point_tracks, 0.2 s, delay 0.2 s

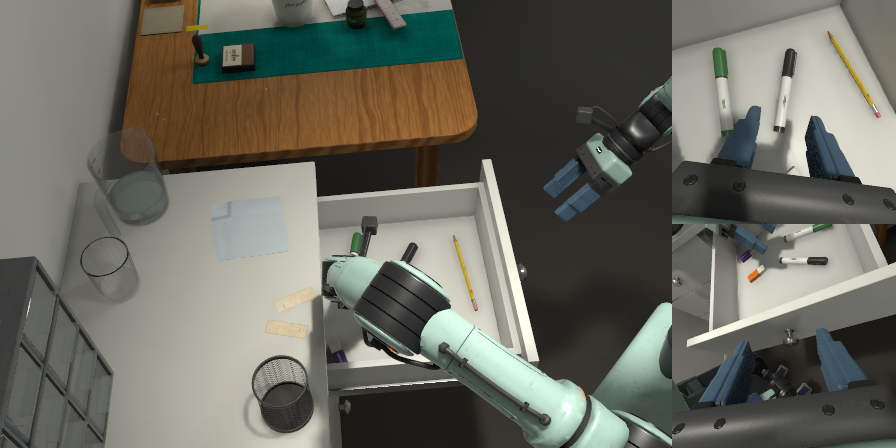R 387 -41 1348, -65 64 42, -4 -57 82, 66. L 85 92 1406, 33 4 94, 89 33 -33, 49. Camera 1272, -7 -60 -80
0: (613.5, 152.4, 1.298)
1: (565.3, 213.3, 1.313)
2: (551.8, 186.1, 1.383)
10: (362.4, 276.0, 1.293)
11: (399.7, 281.0, 1.394)
12: (365.3, 267.6, 1.417)

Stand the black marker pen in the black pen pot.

0: (613.6, 152.5, 1.298)
1: (565.4, 213.3, 1.313)
2: (551.9, 186.2, 1.383)
10: (363.0, 277.1, 1.301)
11: (399.9, 281.9, 1.403)
12: (365.7, 268.6, 1.425)
